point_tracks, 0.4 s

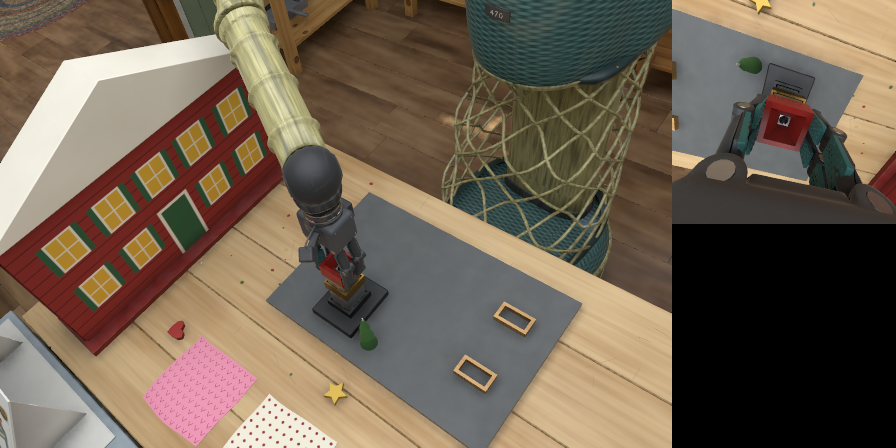R 6 70 1026, 18 61 77, -75 -42 50, 51. Base. Camera 992, -17 -61 -78
0: (325.7, 220.9, 0.933)
1: (353.9, 271.7, 1.008)
2: (323.5, 253.3, 1.044)
base: (0.000, 0.000, 0.000)

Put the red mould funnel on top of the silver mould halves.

0: (325.6, 221.0, 0.934)
1: (360.1, 275.6, 1.001)
2: (317.7, 249.9, 1.052)
